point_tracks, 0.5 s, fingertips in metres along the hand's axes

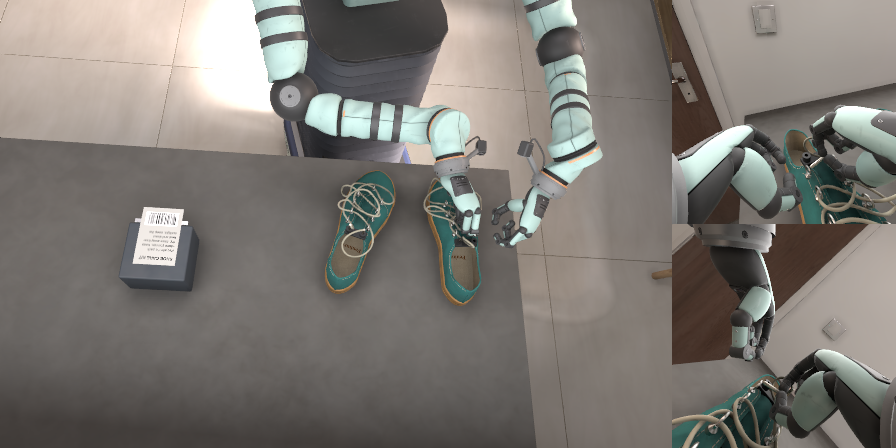R 245 17 1002, 7 82 57, 18 55 -81, 0, tips 15 32 90, 16 43 91, 6 37 53. L 298 12 1004, -67 33 67, -2 -91 42, 7, tips 14 -25 90, 15 -54 92, 6 -37 62. Base. Camera 1014, 6 -39 -92
0: (468.4, 177.3, 0.934)
1: (462.0, 229.2, 1.010)
2: (466.1, 235.2, 0.994)
3 thumb: (0.015, 0.032, 0.090)
4 index: (0.016, 0.043, 0.091)
5 middle: (0.006, 0.037, 0.053)
10: (550.9, 207.8, 0.924)
11: (490.5, 223.0, 1.010)
12: (492.6, 236.1, 0.998)
13 thumb: (0.014, -0.025, 0.090)
14 index: (0.015, -0.054, 0.092)
15 middle: (0.006, -0.037, 0.062)
base: (0.000, 0.000, 0.000)

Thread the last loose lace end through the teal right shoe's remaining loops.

0: (468.9, 177.4, 0.934)
1: (462.4, 229.2, 1.011)
2: (466.5, 235.2, 0.994)
3 thumb: (0.015, 0.038, 0.087)
4 index: (0.017, 0.037, 0.087)
10: (549.1, 209.4, 0.922)
11: (489.6, 224.2, 1.011)
12: (491.5, 237.2, 1.000)
15 middle: (0.006, -0.036, 0.061)
